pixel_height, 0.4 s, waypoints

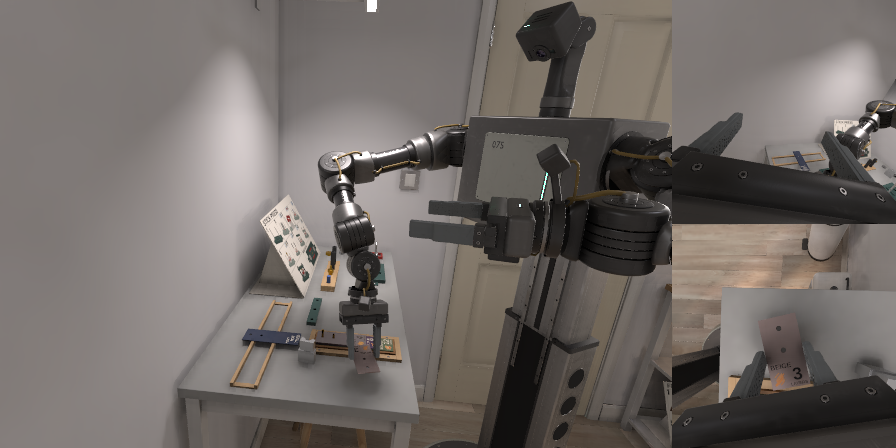R 93 533 713, 5 95 -32, -98 0 -18, 51. L 133 122 457, -90 7 42, 43 -1 91, 110. Base. Camera 593, 1 29 96, 100 -5 0

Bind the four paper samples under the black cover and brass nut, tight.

R355344062500553500489 L428216471
